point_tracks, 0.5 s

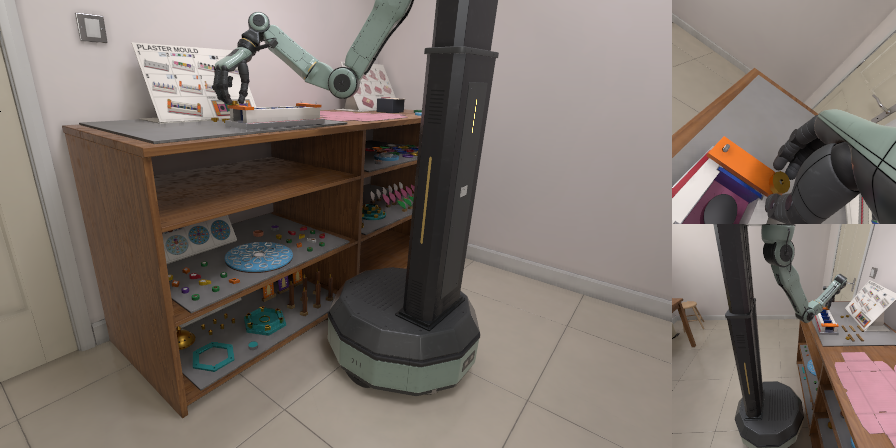R -341 -420 1295, -3 94 35, -72 22 -66, 30, tips 19 31 149, 31 81 150, 8 81 150, -14 49 79. Base. Camera 1045, 2 -94 -35
0: (230.8, 58.6, 1.254)
1: (239.9, 97.4, 1.312)
2: (226.4, 97.6, 1.279)
3: (0.019, 0.031, 0.149)
4: (0.031, 0.081, 0.150)
5: (0.008, 0.081, 0.150)
6: (-0.014, 0.049, 0.079)
base: (0.000, 0.000, 0.000)

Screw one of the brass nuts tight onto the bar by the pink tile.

0: (230.6, 58.8, 1.254)
1: (238.3, 97.6, 1.309)
2: (227.7, 97.8, 1.283)
3: (0.020, 0.036, 0.149)
4: (0.031, 0.074, 0.150)
5: (0.008, 0.075, 0.150)
